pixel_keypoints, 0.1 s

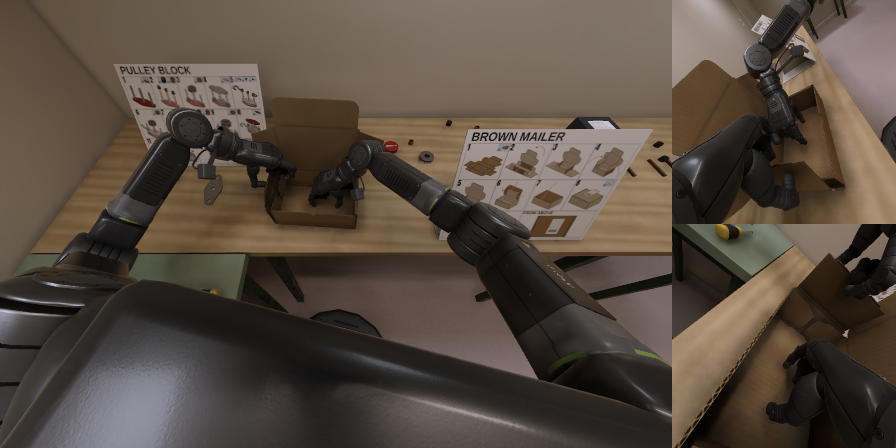R -31 -61 705, 0 50 86, -100 -6 3, 37, tips 15 11 124, 15 84 125, 7 43 74, -10 40 66, -22 39 60. L -157 -108 596, 10 48 87, -96 28 -4, 29, tips 15 -16 107, 16 -77 108, 6 -43 74, -9 -40 66, -21 -39 59. Base. Head 14 59. Camera 594, 0 -51 -86

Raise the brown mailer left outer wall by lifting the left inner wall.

R490439526501476521481475522t502495500i500504500m500500500r500500500l500500499 L424387502434441501449436500t500500500i500499500m500499500r500500499l500500500 B500500500 E500500
